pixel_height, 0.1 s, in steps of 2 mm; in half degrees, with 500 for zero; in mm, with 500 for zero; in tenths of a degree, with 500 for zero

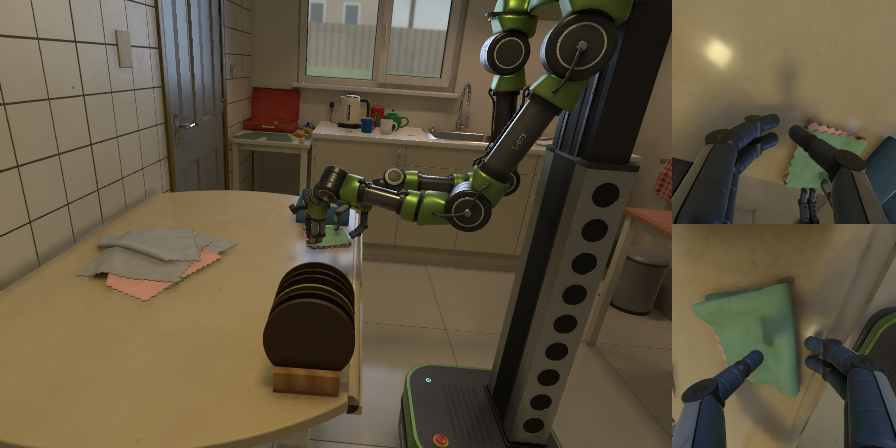R 66 532 1312, -40 91 -10, 89 41 21, 45, tips 0 -31 146, 12 30 147, -12 30 147. L -44 495 1150, -11 97 22, -43 -24 87, 10, tips 0 14 146, 12 -13 147, -12 -13 147. Base. Camera 1342, 2 36 93, 100 -6 0

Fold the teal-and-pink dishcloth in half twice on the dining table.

R345227411500500500501t500500500i500500500m500500500 L310236424500500500501t500501500i500500500m500499500 B500500500
